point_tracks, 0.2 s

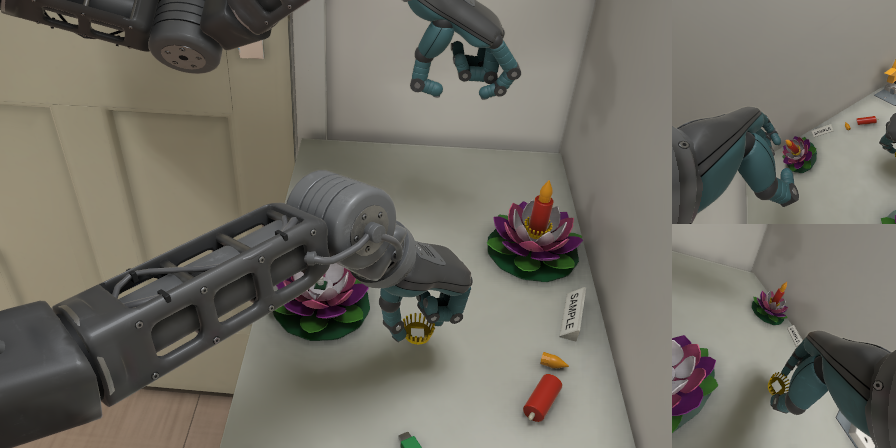R 92 108 759, 0 77 63, 90 -28 33, 20, tips 15 22 124, 15 70 126, 6 44 69, -10 41 61. L 143 -144 801, -1 80 60, -99 -7 8, 25, tips 16 -19 107, 16 -75 107, 6 -43 74, -10 -40 66. Base. Camera 647, 0 -77 -64
0: (427.5, 238.7, 0.683)
1: (402.8, 327.6, 0.752)
2: (433.9, 315.8, 0.765)
3: (0.015, 0.022, 0.124)
4: (0.015, 0.070, 0.126)
5: (0.006, 0.044, 0.069)
6: (-0.010, 0.041, 0.061)
10: (471.3, -4.9, 0.729)
11: (439.0, 97.7, 0.802)
12: (478.1, 99.7, 0.799)
13: (0.016, -0.019, 0.107)
14: (0.016, -0.075, 0.107)
15: (0.006, -0.043, 0.074)
16: (-0.010, -0.040, 0.066)
base: (0.000, 0.000, 0.000)

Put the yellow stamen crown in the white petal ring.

0: (383.4, 203.7, 0.703)
1: (367.9, 290.3, 0.776)
2: (387.9, 284.2, 0.784)
3: (0.015, 0.028, 0.124)
4: (0.015, 0.065, 0.125)
6: (-0.010, 0.041, 0.062)
10: (471.5, -5.3, 0.729)
11: (439.2, 97.4, 0.802)
12: (478.4, 99.4, 0.799)
13: (0.016, -0.020, 0.107)
15: (0.006, -0.044, 0.074)
16: (-0.010, -0.040, 0.065)
